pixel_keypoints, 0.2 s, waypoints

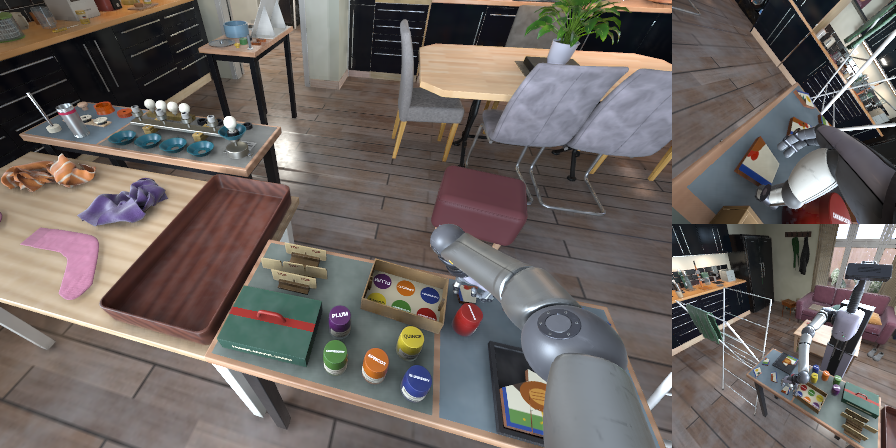R 324 167 717, 0 70 71, 97 18 -18, 50, tips 13 8 105, 20 70 105, 5 70 105, -8 34 55. Base. Camera 1501, 0 -70 -71

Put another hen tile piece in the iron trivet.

R648561512t500500500i500500500m500499500r500500500
